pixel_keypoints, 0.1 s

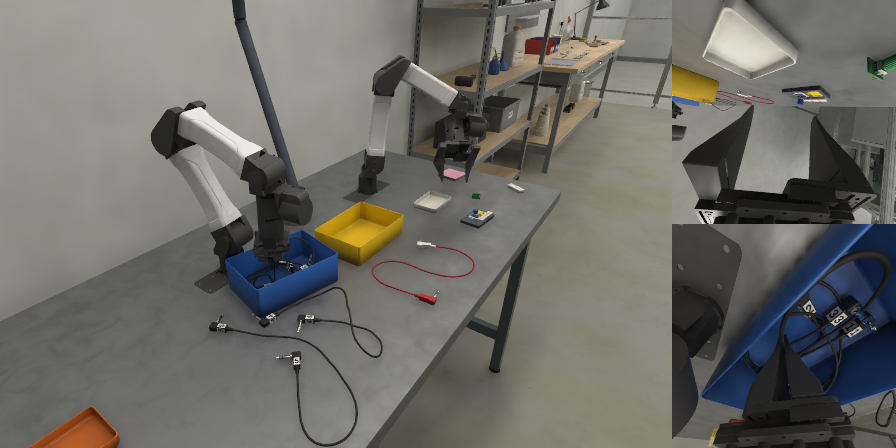R -146 96 1038, 0 92 40, 100 -2 5, 3. L 379 -145 1376, -4 92 -38, 100 3 -2, 75. Camera 1474, -1 -88 -48

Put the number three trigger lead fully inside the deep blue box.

R436495504436563503443562504 L614384500631432500602431500
